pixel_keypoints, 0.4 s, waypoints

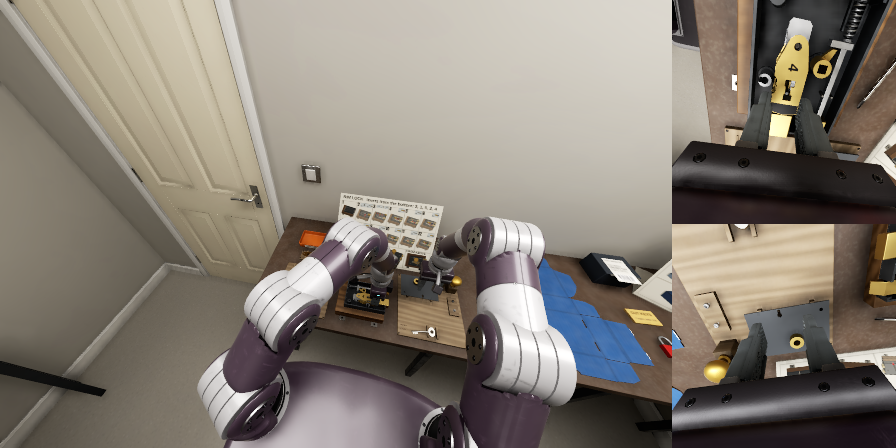R 328 226 804, 0 70 71, -98 -14 14, 42. L 144 270 823, 0 71 70, 21 -69 69, 29. Base. Camera 1748, 0 -71 -70

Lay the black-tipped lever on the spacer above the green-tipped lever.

R600564500 L542582502538601497537615506 B500500501
